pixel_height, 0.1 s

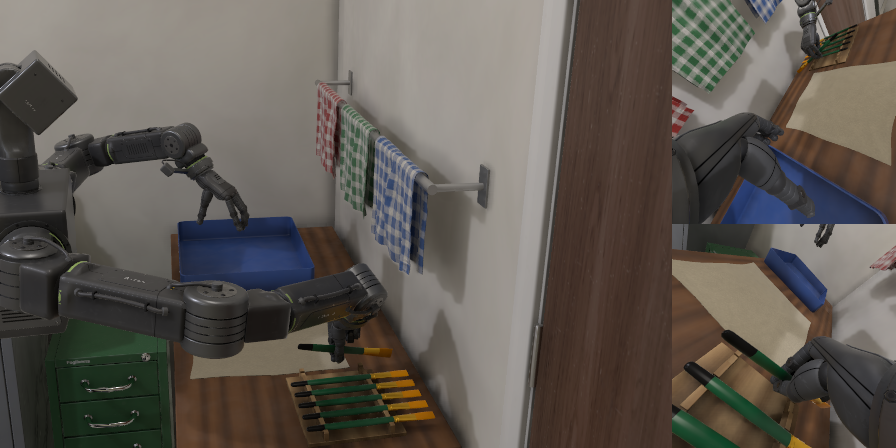R 18 729 1341, 0 100 0, -24 0 97, 0, tips 13 37 104, 20 41 105, 6 41 104, -9 34 51, -18 33 46. L -246 599 1704, 0 100 0, -94 0 33, 81, tips 13 10 103, 18 -89 104, 3 -90 105, -11 -90 102, -24 -88 86. Base. Camera 781, 1 33 94, 100 -2 0

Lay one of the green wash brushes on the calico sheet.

R337351061500500500500t502516493i497490496m499493496r500500499l500500498 L219222182 B500500500
